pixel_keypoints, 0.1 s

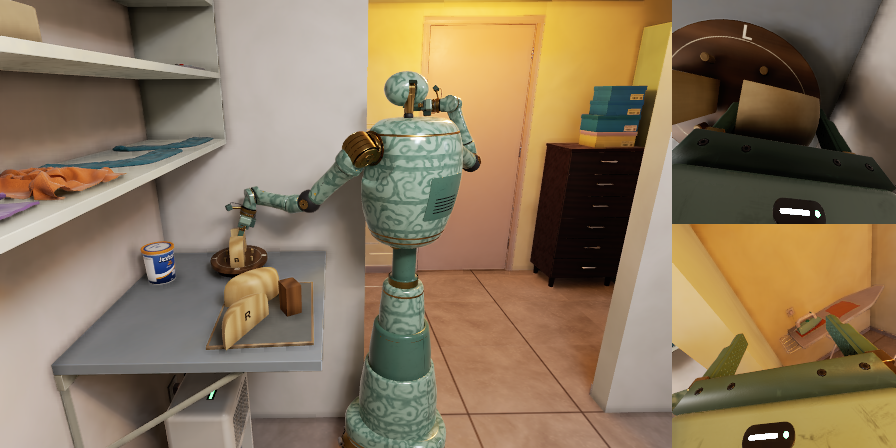R 347 -566 1983, -94 -3 34, 35 -12 93, 110. L -430 70 1799, -36 91 21, -16 -28 95, 82. Base. Camera 718, -1 -95 -31

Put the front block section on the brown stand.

R594323500566322500571328500 L410491503404524499402534506 B500500500
